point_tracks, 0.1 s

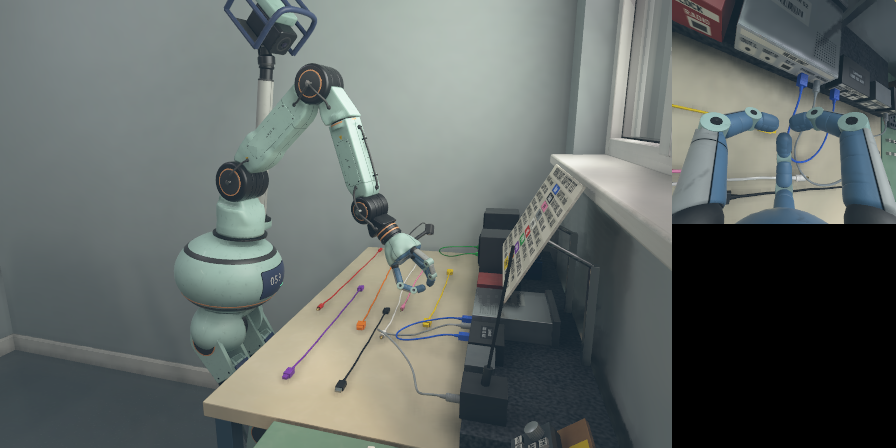R 228 153 1116, 56 77 -30, -54 6 -84, 15, tips 0 -15 133, 13 7 133, -13 8 133. Base. Camera 487, -3 -98 -21
0: (398.9, 246.9, 1.152)
1: (431.0, 284.5, 1.130)
2: (425.8, 287.0, 1.101)
3: (0.000, -0.015, 0.133)
4: (0.013, 0.007, 0.133)
5: (-0.013, 0.008, 0.133)
base: (0.000, 0.000, 0.000)

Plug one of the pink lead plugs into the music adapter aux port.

0: (397.9, 244.1, 1.183)
1: (427.4, 281.9, 1.149)
2: (420.4, 283.7, 1.123)
3: (0.000, -0.015, 0.132)
5: (-0.014, 0.008, 0.132)
